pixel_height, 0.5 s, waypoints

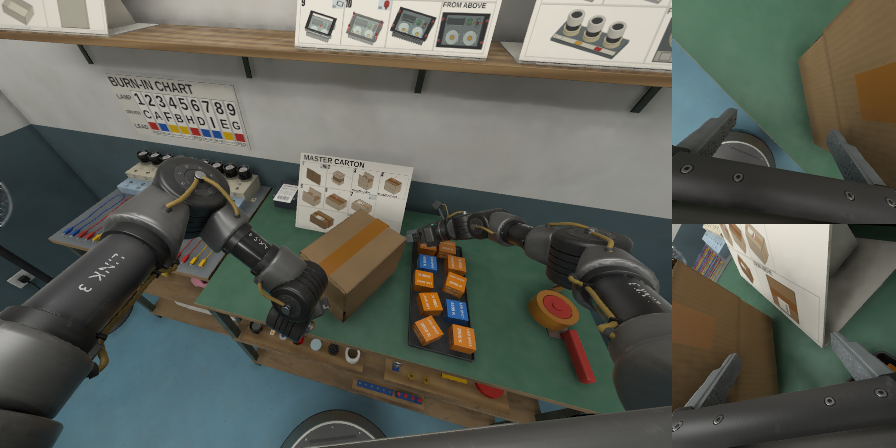R 242 664 565, -74 59 31, 62 44 65, 110. L -84 650 284, 1 90 44, 93 -17 34, 110. Base. Head -5 47. Camera 758, 0 73 69, 100 0 0

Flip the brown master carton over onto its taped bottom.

R399235089500501500500 L304313099500499499500 B500500500 E495503
